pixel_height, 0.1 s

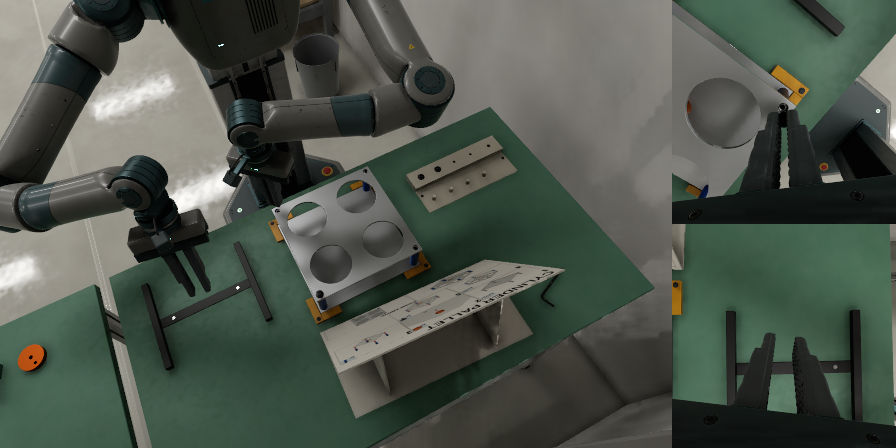R -336 834 332, 10 94 -33, -96 0 -30, 20. L -208 884 561, 0 100 0, -95 0 31, 8. Base. Camera 1013, -7 87 48, 100 7 0

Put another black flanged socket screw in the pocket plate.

R197285179 L274198128500500500492 B500500500
